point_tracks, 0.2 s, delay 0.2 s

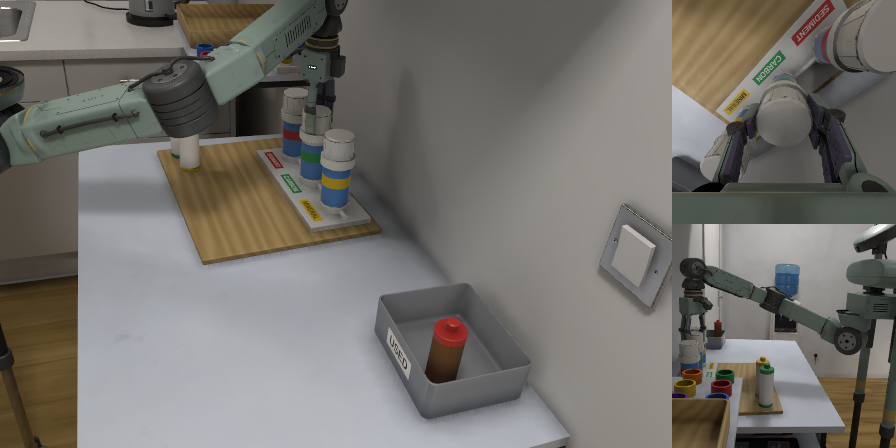R -40 -215 1243, -8 84 53, 33 -48 81, 56. Base. Camera 652, 8 -84 -53
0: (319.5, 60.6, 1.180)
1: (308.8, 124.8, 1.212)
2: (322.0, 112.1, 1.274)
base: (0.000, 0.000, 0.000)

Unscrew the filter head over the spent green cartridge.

0: (319.4, 60.5, 1.179)
1: (323.8, 124.6, 1.219)
2: (307.8, 112.2, 1.267)
